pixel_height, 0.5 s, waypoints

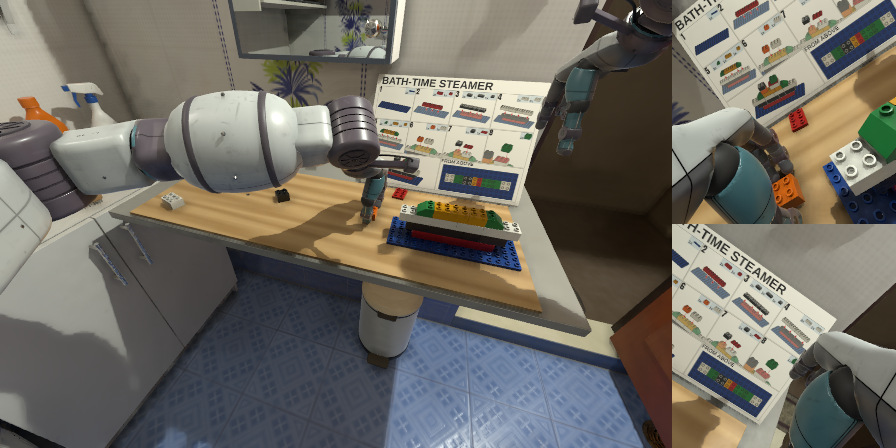R 423 174 515, 0 100 -1, 30 0 95, 85, tips 21 -14 152, 22 130 152, 9 55 93. L 81 355 517, 1 100 5, -31 5 -95, 41, tips 22 -26 153, 34 -89 154, 9 -87 154. Base. Head 11 38. Camera 386, 0 61 79, 100 0 0

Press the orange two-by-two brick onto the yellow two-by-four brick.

R552132212500500500499t500499500i500500500m500500500 L369208031500500500485t500493500i500508500m500510500 B500500500
